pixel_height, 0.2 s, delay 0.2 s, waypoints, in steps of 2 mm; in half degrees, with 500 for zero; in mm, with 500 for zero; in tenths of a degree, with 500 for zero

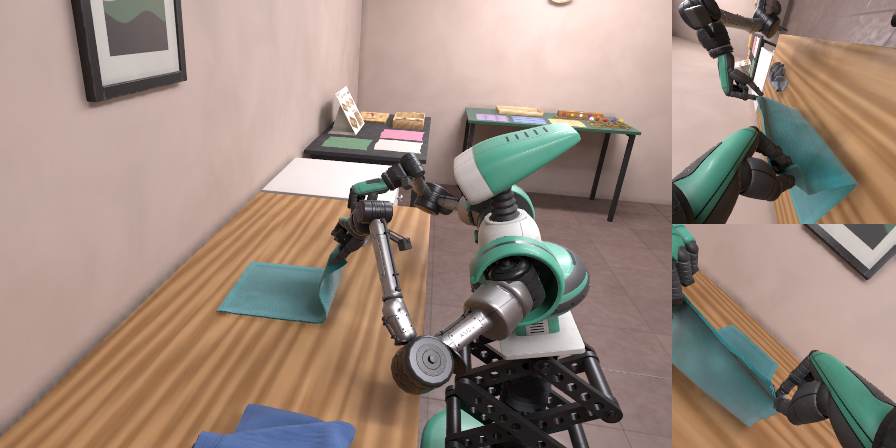R 74 544 1345, -29 96 0, -96 -29 1, 0, tips 14 38 125, 17 51 126, 7 45 63, -10 43 56, -22 41 51. L 25 557 1106, -53 84 10, -20 -1 -98, 0, tips 14 -36 125, 24 -50 126, 9 -52 127, -10 -43 56, -22 -42 51. Base. Camera 1540, 1 39 92, 100 -3 0

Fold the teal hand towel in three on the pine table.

R362224487500500489500t502520493i504480491m500500500r500500500l501499501 L347266481497500487500t503478492i497511495m496513494r500500500l500500500 B500501500
